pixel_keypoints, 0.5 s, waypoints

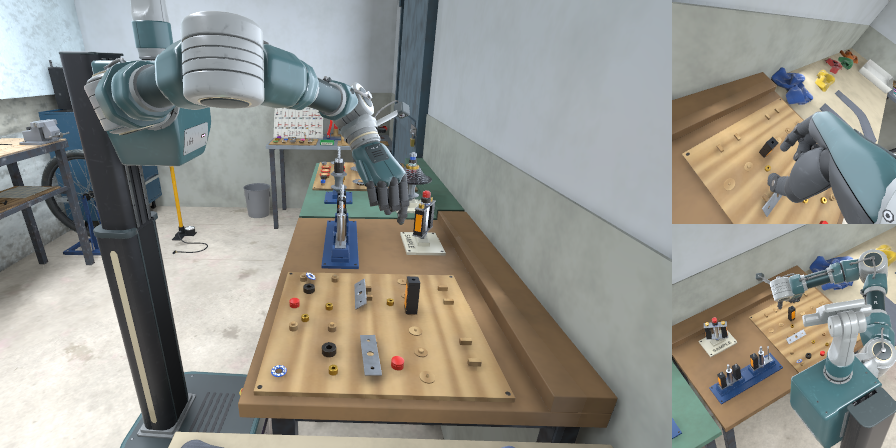R 112 -22 739, 17 88 44, 35 36 -86, 20, tips 15 22 125, 15 72 126, 7 44 74, -10 40 66, -22 39 59. Base. Camera 440, 1 -92 -38

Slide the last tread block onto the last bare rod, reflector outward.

R558467461574547449577560451t500500500i500500500m500500500r500500500l500500499 B500500500
